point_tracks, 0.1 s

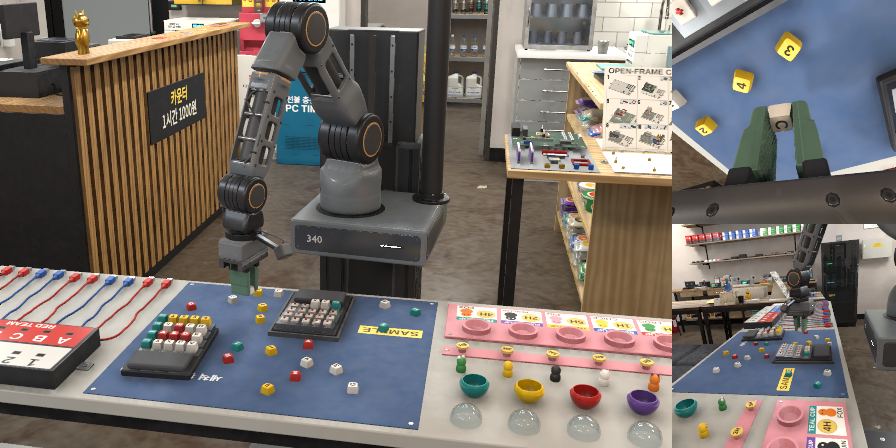R -178 121 1505, -2 95 31, -43 27 -86, 17. Base. Camera 651, 0 -95 -31
0: (242.2, 226.4, 1.468)
1: (248.6, 281.7, 1.521)
2: (238.5, 288.2, 1.489)
base: (0.000, 0.000, 0.000)

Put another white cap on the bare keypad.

0: (271.4, 225.9, 1.472)
1: (275.7, 281.0, 1.525)
2: (269.2, 287.2, 1.495)
